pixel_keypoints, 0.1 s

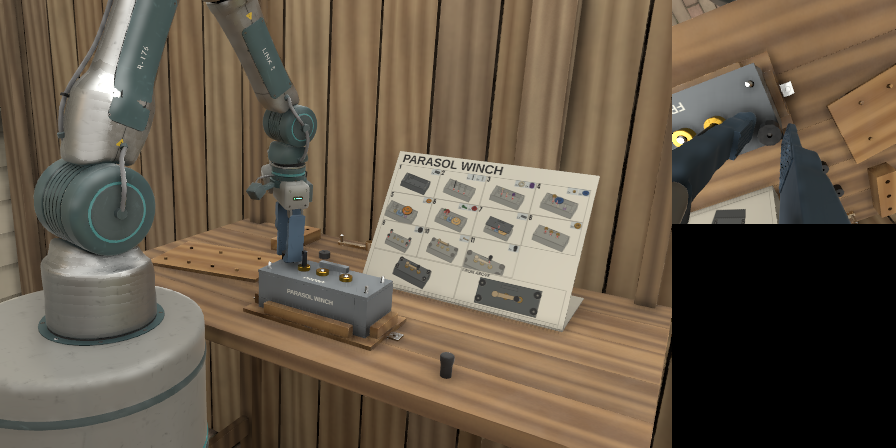R -98 50 1176, -6 93 35, -37 -35 86, 36. Base. Camera 465, 4 -96 -27

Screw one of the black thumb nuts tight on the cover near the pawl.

R450448499457544503437530489
